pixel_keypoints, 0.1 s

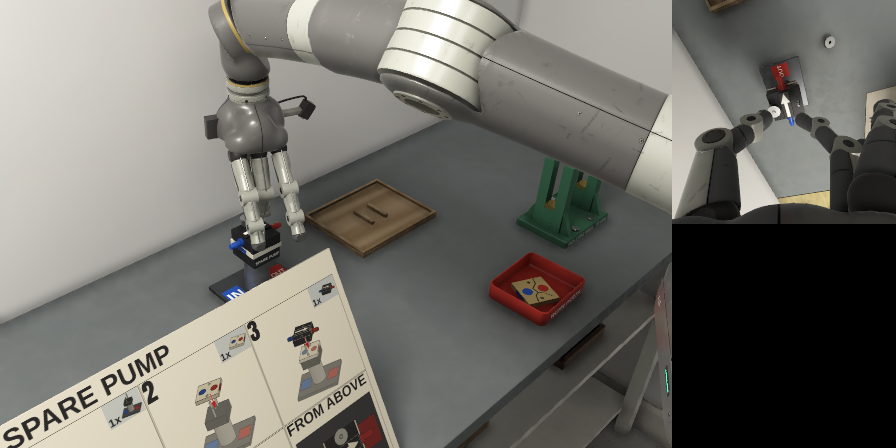R -129 -38 1142, -3 82 57, 41 54 -74, 31, tips 0 -28 176, 30 117 163, 0 26 178, -30 116 164. Base. Camera 803, 3 -82 -57

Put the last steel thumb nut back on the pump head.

R431361473420456472444478477t500500500i500506495m500500500r500508494 B500500500
